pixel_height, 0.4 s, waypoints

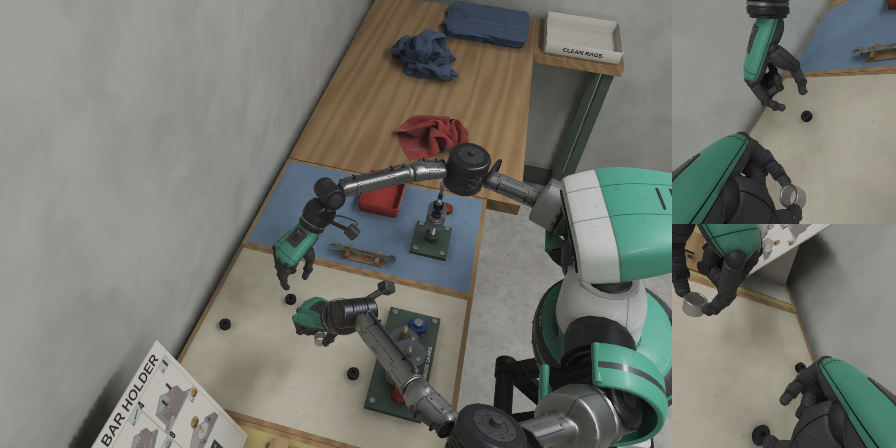R -49 1051 898, 1 100 -1, -77 0 -63, 21, tips 15 22 124, 15 72 126, 7 43 74, -10 40 66, -21 39 59. L 9 1036 738, -1 100 0, 66 0 -75, 10, tips 15 -29 124, 16 -63 125, 7 -45 63, -10 -42 56, -22 -42 51. Base. Camera 1142, 3 70 72, 100 -4 0

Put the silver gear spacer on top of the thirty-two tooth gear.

R289290037500489501500t500500500i500500500m500500500r500501500l500500500 L364325105500450500490t501488497i501511497r500500500l501501501 B500500500
